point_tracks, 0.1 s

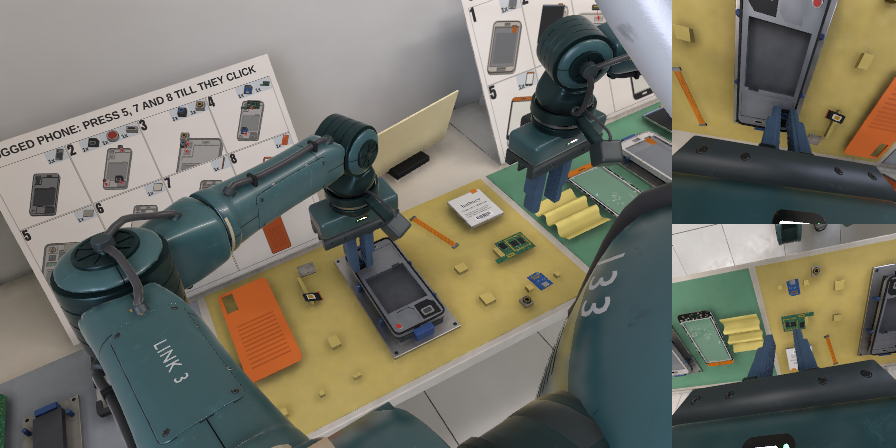R 280 -36 684, 13 70 70, -87 42 -26, 26. L 36 52 739, 12 70 71, -90 37 -22, 11. Base. Camera 1422, -13 -70 -70
0: (557.9, 121.5, 0.599)
1: (554.7, 189.4, 0.690)
2: (528.6, 203.1, 0.678)
10: (351.8, 198.9, 0.654)
11: (350.0, 262.7, 0.735)
12: (368.7, 254.6, 0.742)
base: (0.000, 0.000, 0.000)

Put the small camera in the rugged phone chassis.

0: (558.0, 121.6, 0.599)
1: (554.8, 189.3, 0.690)
2: (528.7, 203.0, 0.678)
10: (352.5, 199.2, 0.654)
11: (346.1, 265.0, 0.734)
12: (373.8, 252.9, 0.744)
